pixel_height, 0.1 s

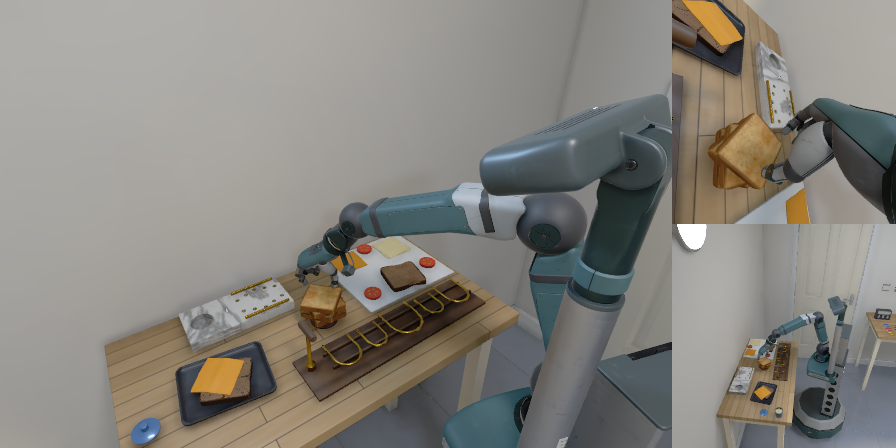R -70 621 786, 9 97 24, -97 3 24, 38, tips 15 10 124, 15 84 125, 6 43 74. Camera 731, -2 50 86, 100 4 0

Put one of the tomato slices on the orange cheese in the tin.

R337274107504506500501t500500500i500501500m500500501
